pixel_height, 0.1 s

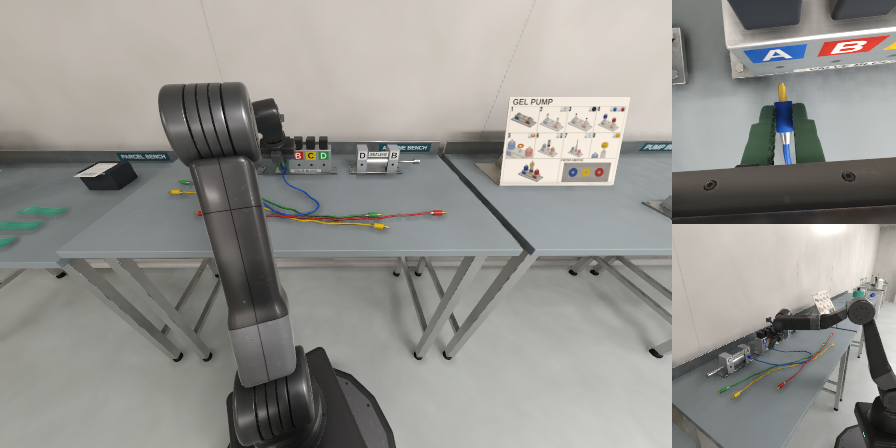R -191 362 772, 0 90 44, 100 0 -1, 14. Base. Camera 416, 0 63 77, 100 0 0

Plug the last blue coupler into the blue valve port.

R284165054500500500486 B500500500
